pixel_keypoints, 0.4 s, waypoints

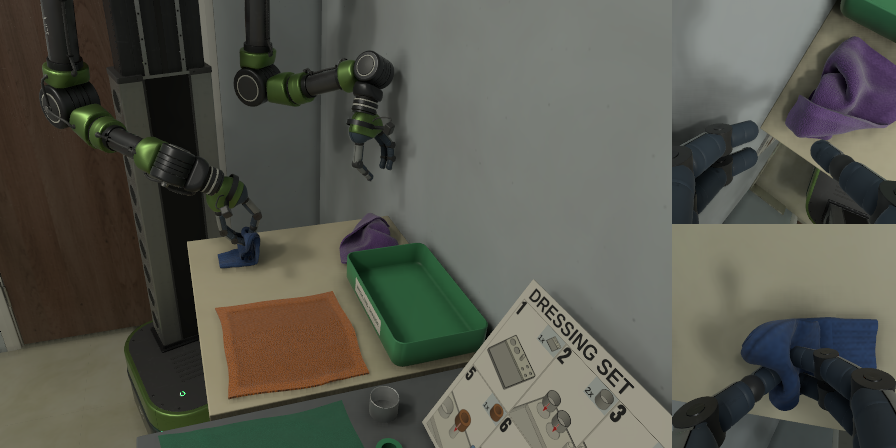R -205 24 1285, 30 78 55, -92 39 -4, 5, tips 0 -9 145, 12 12 147, -12 14 146. L 101 -135 1372, 28 82 49, -71 52 -47, 40, tips 0 29 145, 12 -28 146, -12 -28 146. Base. Camera 1564, 2 -86 -50

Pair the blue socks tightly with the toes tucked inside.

R353476505396520496390527500t500511495i500490496m500491497 L527350500531427499549407501t500500500i500501500m500499500 B500500500
